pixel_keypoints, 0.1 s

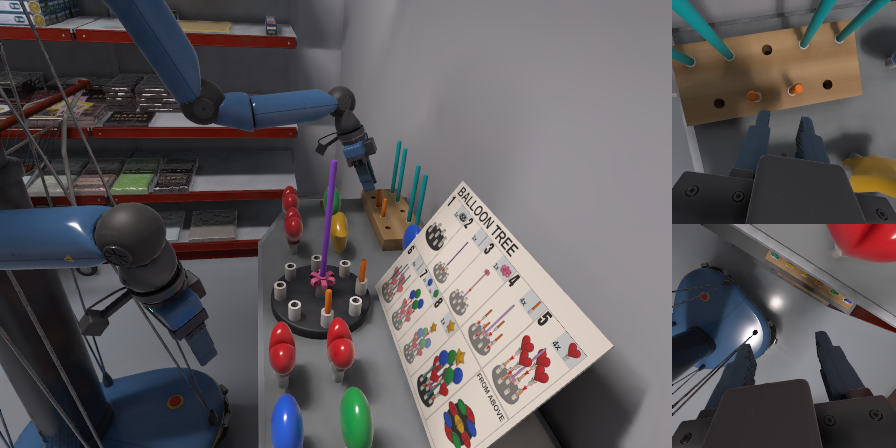R -220 179 635, 9 75 66, 76 38 -53, 63. L 89 -109 1102, 35 84 42, -19 50 -84, 30. Base. Camera 622, 6 -85 -53

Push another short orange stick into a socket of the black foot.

R328598500 L521378523535444524537432523 B500500500
